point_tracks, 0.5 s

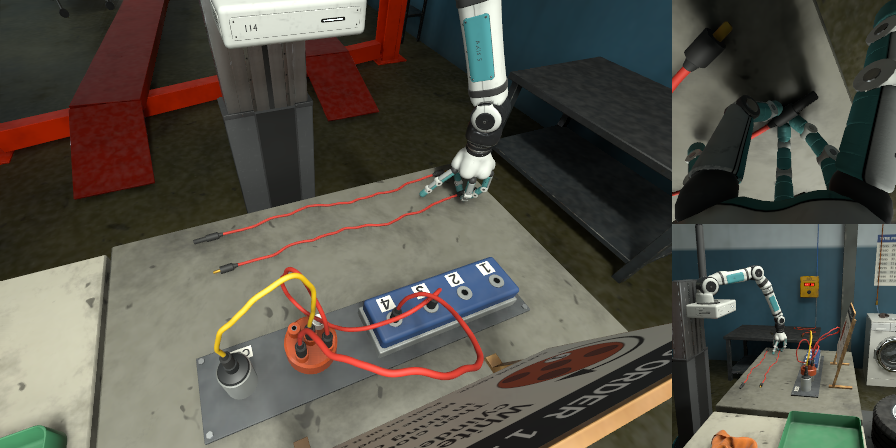R 361 -90 920, 7 63 77, 40 69 -60, 15, tips 0 -17 147, 112 -37 130, 8 12 147, -9 12 146, -112 -37 129. Base. Camera 637, 2 -66 -75
0: (473.9, 158.0, 0.827)
1: (458.9, 187.3, 0.931)
2: (466.8, 195.2, 0.910)
3: (0.000, -0.017, 0.147)
4: (0.112, -0.037, 0.130)
5: (0.008, 0.012, 0.147)
6: (-0.009, 0.012, 0.146)
7: (-0.112, -0.037, 0.129)
base: (0.000, 0.000, 0.000)

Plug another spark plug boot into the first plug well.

0: (473.5, 158.3, 0.828)
1: (460.2, 189.2, 0.927)
2: (464.7, 193.7, 0.916)
3: (0.000, 0.008, 0.130)
4: (0.101, -0.033, 0.139)
5: (-0.005, -0.007, 0.132)
6: (0.003, -0.005, 0.132)
7: (-0.101, -0.033, 0.138)
